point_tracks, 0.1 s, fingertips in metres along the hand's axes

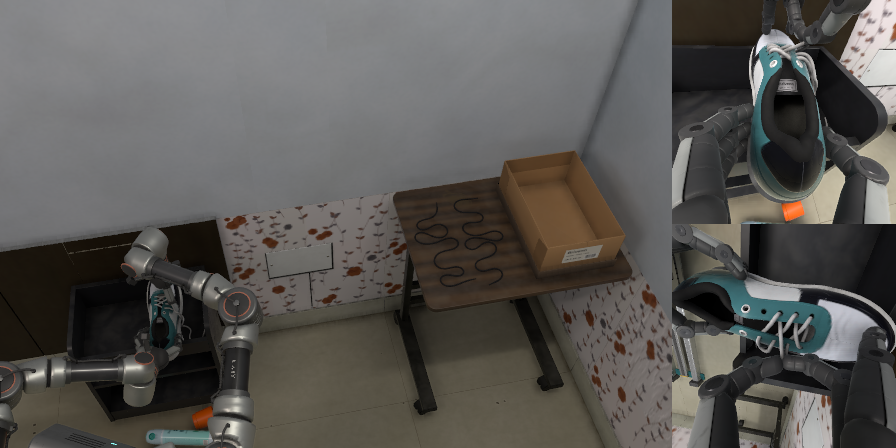R -493 217 2012, 5 70 72, -42 -64 65, 0, tips 0 -10 129, 23 92 138, 0 5 132, -23 92 138. L -514 335 1996, 2 -42 91, 100 1 -2, 74, tips 0 48 145, 23 -41 147, 0 -43 147, -23 -48 147. Base. Camera 2212, -2 -64 -77
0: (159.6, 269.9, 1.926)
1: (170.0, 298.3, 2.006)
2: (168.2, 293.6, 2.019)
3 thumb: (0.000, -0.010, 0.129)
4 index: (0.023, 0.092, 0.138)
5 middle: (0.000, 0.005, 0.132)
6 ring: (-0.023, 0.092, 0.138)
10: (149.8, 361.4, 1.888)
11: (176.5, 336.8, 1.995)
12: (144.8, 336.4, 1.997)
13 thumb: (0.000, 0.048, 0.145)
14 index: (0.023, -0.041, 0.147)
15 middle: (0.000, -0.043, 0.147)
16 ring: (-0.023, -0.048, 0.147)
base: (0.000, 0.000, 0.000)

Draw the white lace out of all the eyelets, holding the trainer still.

0: (161.1, 268.8, 1.931)
1: (171.5, 297.3, 2.011)
2: (169.7, 292.5, 2.024)
3 thumb: (0.000, -0.008, 0.128)
4 index: (0.023, 0.095, 0.136)
5 middle: (0.000, 0.000, 0.129)
6 ring: (-0.023, 0.092, 0.137)
10: (149.9, 361.4, 1.889)
11: (174.1, 336.7, 1.997)
12: (147.3, 336.5, 1.998)
13 thumb: (0.000, 0.023, 0.142)
14 index: (0.023, -0.028, 0.145)
15 middle: (0.000, -0.029, 0.146)
16 ring: (-0.023, -0.035, 0.147)
